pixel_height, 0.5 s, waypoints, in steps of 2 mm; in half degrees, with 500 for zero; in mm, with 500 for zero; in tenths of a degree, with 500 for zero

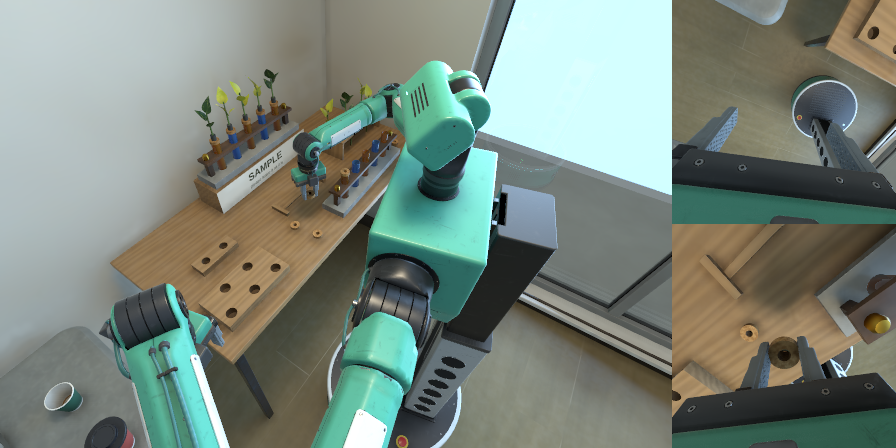R -92 870 913, -1 100 0, 90 1 44, 32. L -240 630 211, 0 100 0, 35 0 94, 110. Base. Camera 1852, 0 75 66, 100 0 0

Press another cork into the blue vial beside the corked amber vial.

R345158523500499500468 L198371611500500500500 B500500500
